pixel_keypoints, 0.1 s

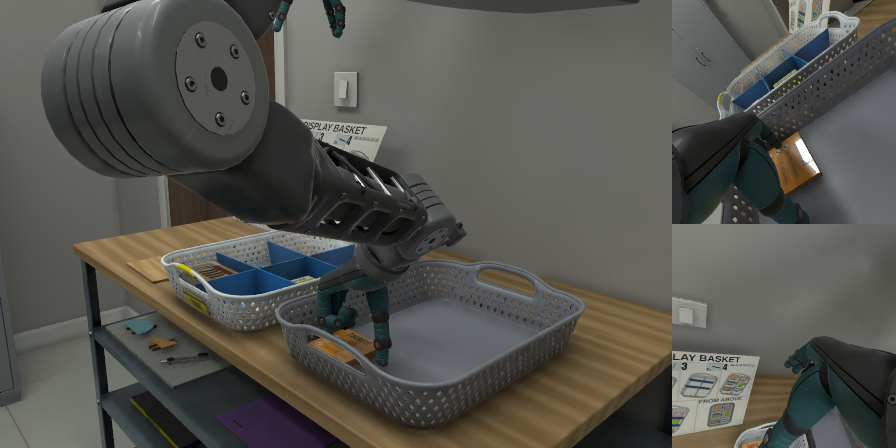R -57 -386 1123, -8 95 30, 99 3 15, 96, tips 15 -12 123, 21 106 124, 4 106 125, -13 107 122. L 24 157 760, -1 97 25, 66 19 -73, 61, tips 15 4 124, 15 -100 125, 6 -43 74, -10 -40 66. Base. Camera 367, 0 -97 -25

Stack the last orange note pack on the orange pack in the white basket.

R474124500 L520542497539686498500657494t500499500i500503501m500500500r500500499 B500500500
